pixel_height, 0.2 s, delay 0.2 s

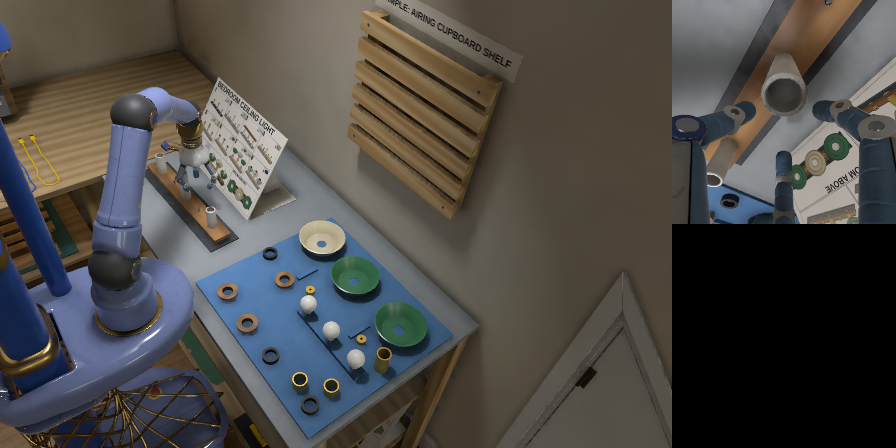R -342 1093 1259, 0 100 1, 69 -1 72, 62, tips 0 -38 147, 34 19 147, -34 19 147. Base. Camera 1200, 6 70 71, 100 -8 0

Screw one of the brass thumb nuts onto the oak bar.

R226190131499455501477t500511500i489494499m510494499 B500500500
